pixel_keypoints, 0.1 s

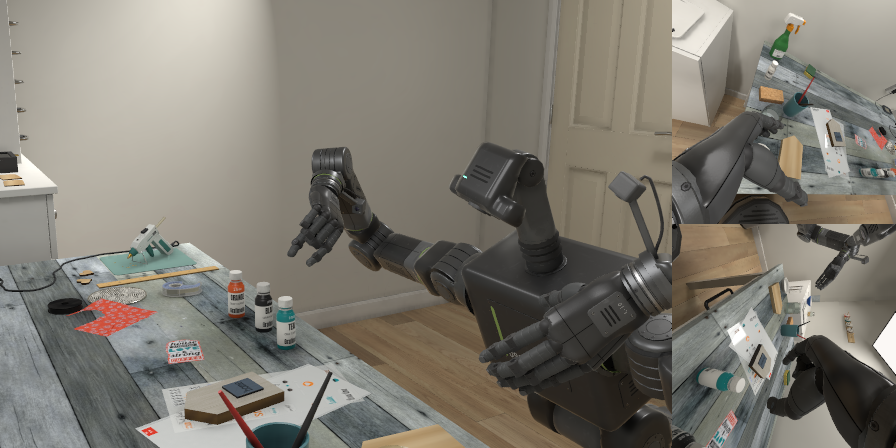R -62 58 1329, -60 78 -20, 51 18 -84, 37, tips 15 11 124, 15 82 126, 7 44 74, -10 40 65, -21 39 59. L 215 122 828, -43 28 86, 69 -52 51, 96, tips 15 12 123, 21 -106 124, 4 -106 125, -13 -107 122, -28 -104 102. Camera 1304, 1 -97 -23

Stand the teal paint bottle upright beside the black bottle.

R512459499468529498482537501t500501500i500500500m500500500r500500500l500500500 L759629500
